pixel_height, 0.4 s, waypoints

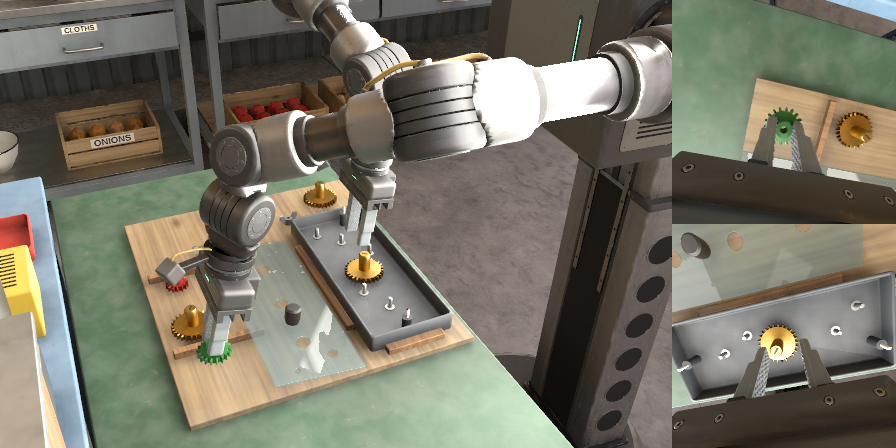R 38 690 1010, -14 99 -6, -40 0 92, 38. L -170 688 738, -23 97 -10, -40 0 92, 19. Base. Camera 791, 0 56 83, 100 0 0

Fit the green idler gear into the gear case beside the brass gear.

R296205096500500500500 L291293105500500499481 B500500500
